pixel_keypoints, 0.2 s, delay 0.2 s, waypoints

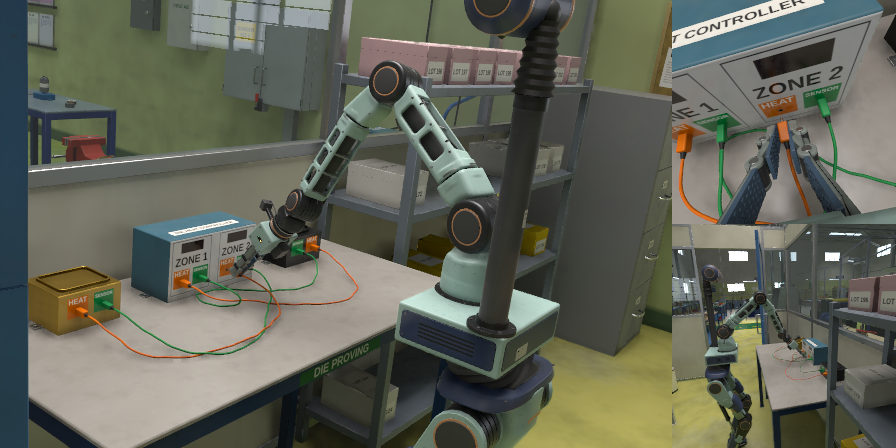R -244 113 1874, -60 55 57, 60 -16 78, 13. Base. Camera 1515, 11 -96 -27

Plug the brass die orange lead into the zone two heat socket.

R429527501400566504406564499 B500500500
